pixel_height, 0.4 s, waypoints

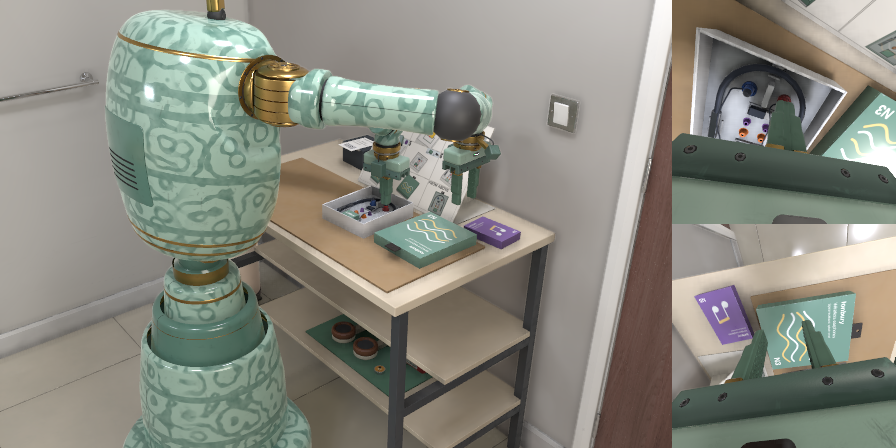R 285 693 1498, 0 100 -1, -75 0 -66, 43. L 122 789 1689, 1 100 0, 78 -1 -62, 0. Base. Camera 844, 0 45 89, 100 1 0

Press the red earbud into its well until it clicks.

R463195151500500500500 L383196060500500500501 B500500500
